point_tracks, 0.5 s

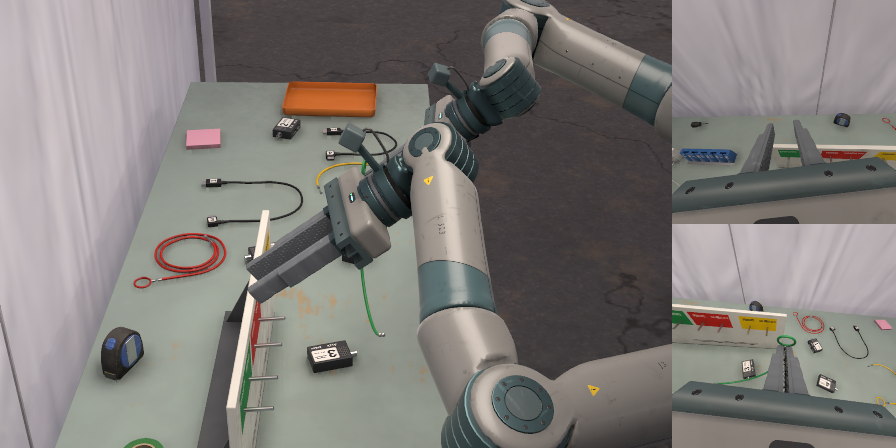R 56 -69 1552, -76 49 43, 12 -54 84, 3. L -91 66 1199, -81 54 23, -12 -54 83, 36. Base. Camera 1055, -1 -84 -54
0: (432.5, 137.8, 1.500)
1: (370.3, 182.6, 1.542)
2: (371.7, 175.0, 1.561)
10: (340.8, 224.8, 1.171)
11: (258.4, 264.8, 1.222)
12: (261.0, 292.1, 1.176)
base: (0.000, 0.000, 0.000)

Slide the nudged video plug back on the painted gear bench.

0: (432.7, 137.4, 1.502)
1: (370.6, 181.6, 1.544)
2: (371.8, 175.2, 1.562)
10: (341.1, 223.7, 1.172)
11: (258.7, 263.8, 1.223)
12: (261.4, 290.9, 1.177)
